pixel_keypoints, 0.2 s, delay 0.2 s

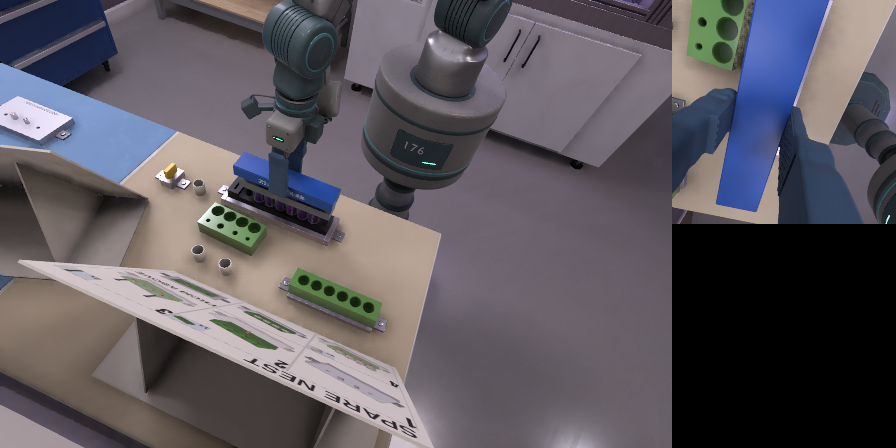R -83 -94 676, -14 60 79, 36 -71 61, 41. Base. Camera 605, 14 -60 -79

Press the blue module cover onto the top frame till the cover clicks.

R459358535450446536462420526 B500500500
